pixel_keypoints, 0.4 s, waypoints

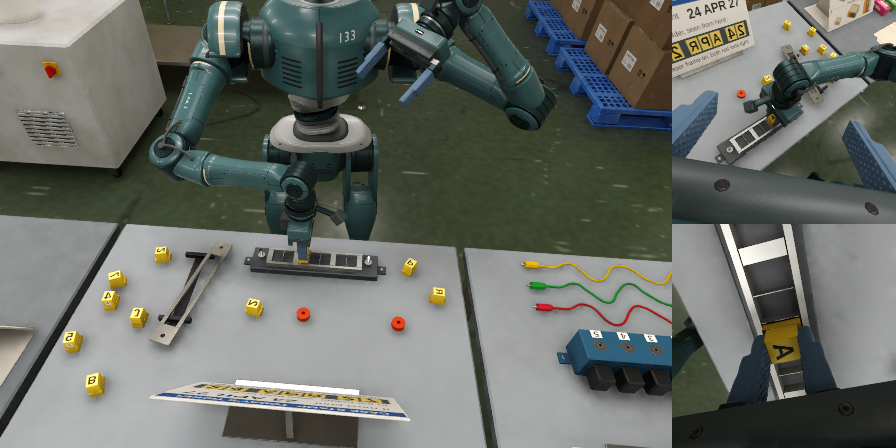R -75 60 1017, -2 70 71, -8 71 -70, 25. L 89 -260 817, -67 74 6, -62 -60 51, 110. Base. Camera 822, 2 -71 -71

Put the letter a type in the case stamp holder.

R465486508468528511466555503 L590218500 B500500500
